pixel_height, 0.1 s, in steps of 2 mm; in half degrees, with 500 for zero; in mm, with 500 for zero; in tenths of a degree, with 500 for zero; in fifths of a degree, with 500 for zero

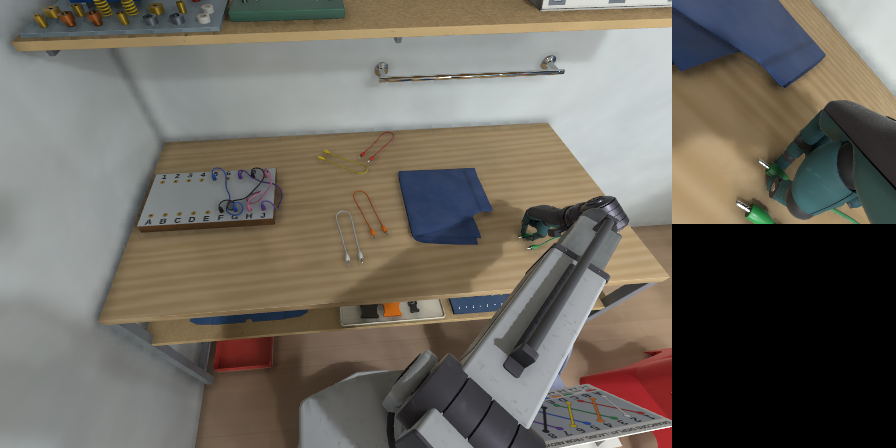R 561 761 530, 3 100 -6, -25 7 97, 0, tips 15 40 122, 16 63 122, 7 33 73, -8 29 66, -17 31 58. Base. Head -5 53. Camera 1606, 0 80 60, 100 0 0

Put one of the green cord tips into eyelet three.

R527233423t500505498i500496499m500500500r499500499l501500501 B500500500
